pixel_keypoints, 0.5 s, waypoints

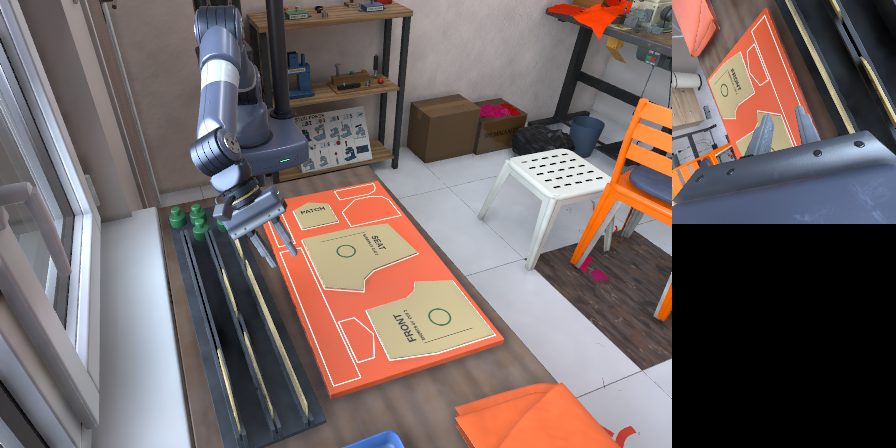R -102 58 898, 49 83 27, -87 48 12, 34. Base. Camera 1450, 0 -79 -61

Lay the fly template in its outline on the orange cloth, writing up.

R376476481405558511376569486 B500499500
